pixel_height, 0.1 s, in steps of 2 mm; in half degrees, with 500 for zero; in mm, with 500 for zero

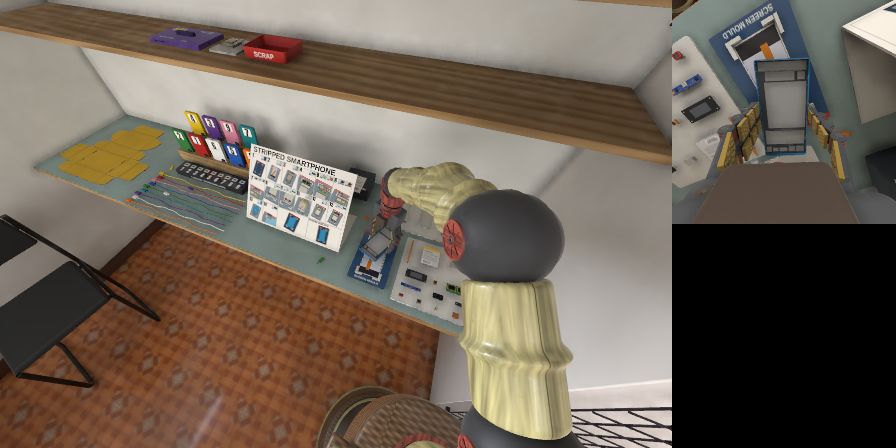R 167 742 501, 0 100 1, -69 -1 72, 75. Camera 1609, 0 79 61, 100 0 0

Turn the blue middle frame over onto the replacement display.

R378244432499474500497
